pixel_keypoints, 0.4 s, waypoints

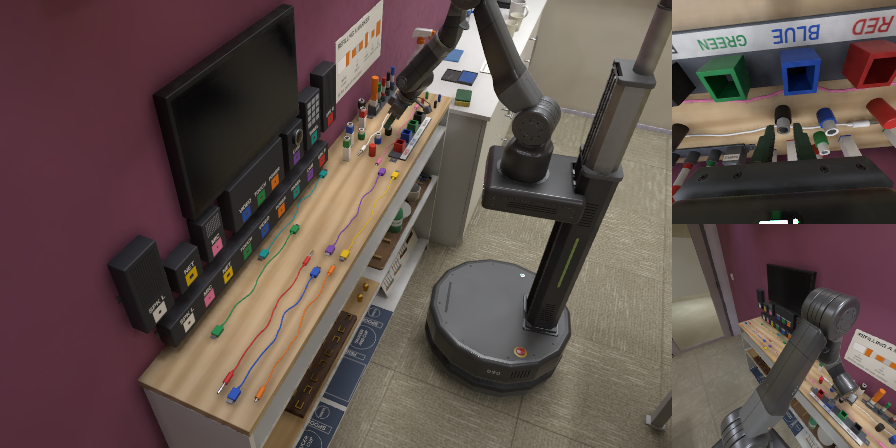R 192 -366 1993, -38 55 74, -43 60 -67, 26. Base. Camera 1113, 0 -74 -67

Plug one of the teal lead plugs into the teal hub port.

R569308494555339495550348494 B500500500
